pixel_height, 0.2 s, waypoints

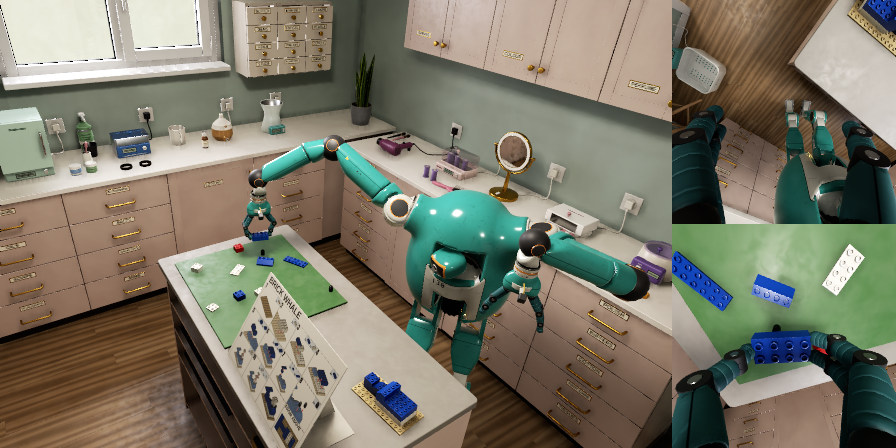R -250 992 1607, -1 100 0, -96 -2 -29, 58, tips 0 -40 145, 12 35 146, -12 35 146. L 514 840 992, 0 100 0, -93 0 38, 126, tips 0 75 145, 12 -74 147, -12 -74 147. Base. Camera 1105, 3 50 86, 100 -5 0

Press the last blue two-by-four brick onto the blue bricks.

R258233113500500500485t500525495i500481496m500480496 L510316266 B519528476
